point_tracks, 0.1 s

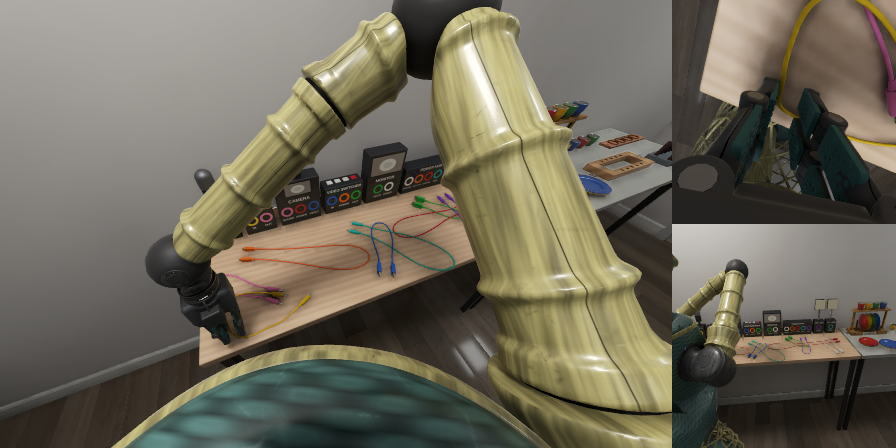R -238 233 508, 5 76 65, 85 -37 37, 21. Base. Head 5 46. Camera 1410, 0 -70 -72
0: (207.9, 296.7, 0.430)
1: (220.3, 330.8, 0.500)
2: (239.0, 321.0, 0.515)
base: (0.000, 0.000, 0.000)
head: (0.079, 0.798)

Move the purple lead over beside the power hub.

0: (205.6, 293.7, 0.424)
1: (209.4, 333.3, 0.487)
2: (245.8, 314.6, 0.516)
